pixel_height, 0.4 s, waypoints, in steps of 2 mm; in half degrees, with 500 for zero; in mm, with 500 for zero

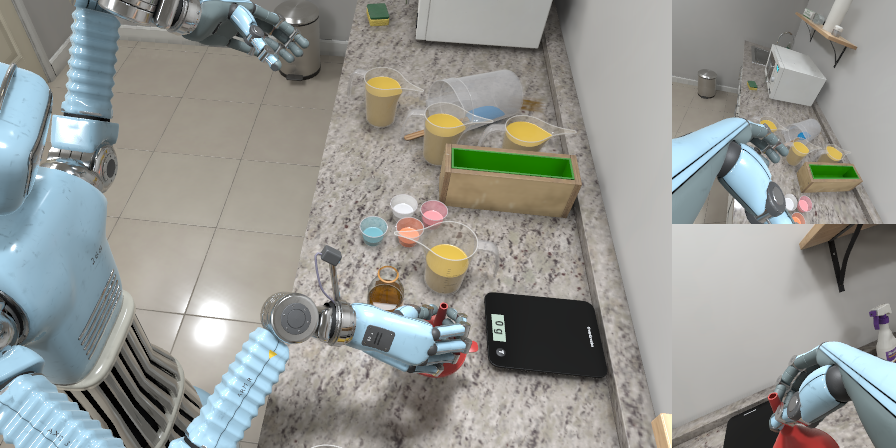R 158 741 459, 45 53 72, 85 0 -53, 12, tips 16 76 127, 25 104 128, 7 104 127, -11 98 122, -27 101 106. L -79 486 779, 76 53 -38, -22 -34 -91, 108, tips 16 -23 126, 25 -155 127, 7 -155 127, -11 -156 122, -28 -156 103. Camera 1893, 0 75 66, 100 0 0

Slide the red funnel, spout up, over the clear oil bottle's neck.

R427263615500475499488t501504499i500497500m500499500r500500500l500500500 L285052704
